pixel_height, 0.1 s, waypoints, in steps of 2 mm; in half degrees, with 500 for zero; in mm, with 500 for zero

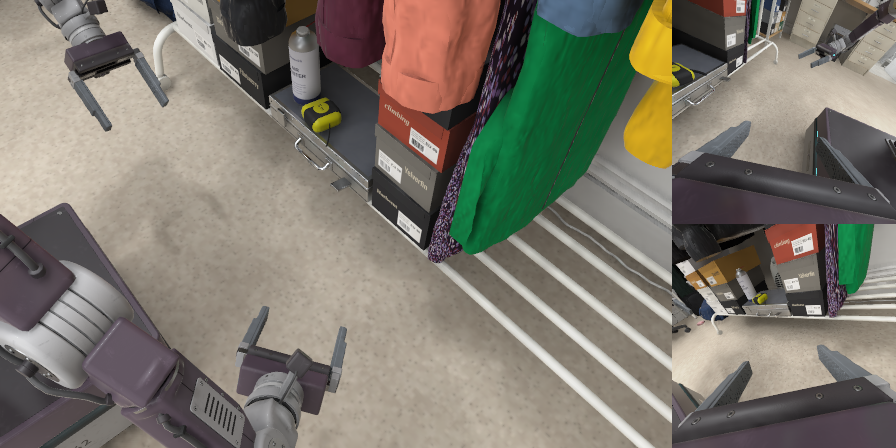R -60 772 381, 14 48 87, 97 13 -23, 110. L -390 723 809, 53 56 -64, -70 -14 -70, 110. Camera 1112, -1 80 60, 100 1 0

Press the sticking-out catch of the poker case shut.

R302330164501500500500 L136115189500500500500
